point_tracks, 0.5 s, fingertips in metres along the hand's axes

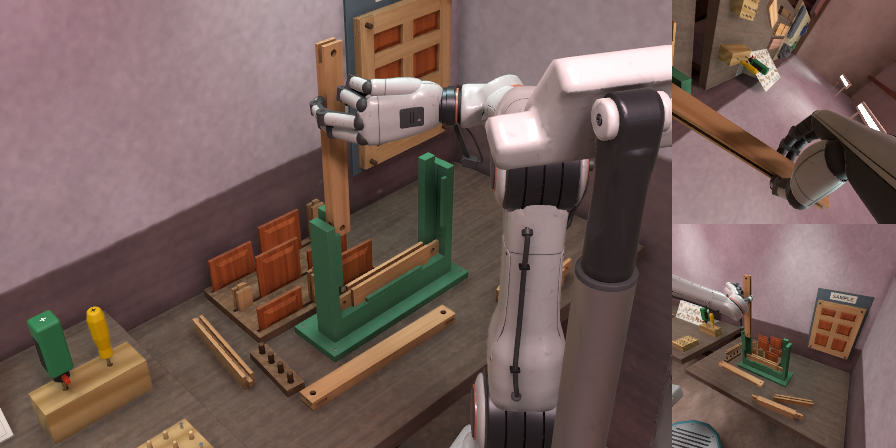R -1 -206 1415, -69 -35 64, -72 40 -56, 32, tips 21 41 176, 33 94 178, 9 94 177, -14 61 79, -31 59 72. Base. Camera 1133, -5 -83 -55
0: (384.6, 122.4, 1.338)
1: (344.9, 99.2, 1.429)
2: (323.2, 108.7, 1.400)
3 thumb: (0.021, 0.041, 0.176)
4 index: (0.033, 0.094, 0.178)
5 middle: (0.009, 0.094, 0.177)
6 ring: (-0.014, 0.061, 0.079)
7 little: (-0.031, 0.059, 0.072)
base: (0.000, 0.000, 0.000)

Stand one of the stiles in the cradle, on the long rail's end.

0: (384.7, 155.1, 1.370)
1: (342.9, 131.8, 1.457)
2: (327.7, 138.9, 1.436)
3 thumb: (0.024, 0.076, 0.164)
4 index: (0.030, 0.073, 0.171)
5 middle: (0.008, 0.076, 0.170)
6 ring: (-0.014, 0.060, 0.079)
7 little: (-0.030, 0.059, 0.072)
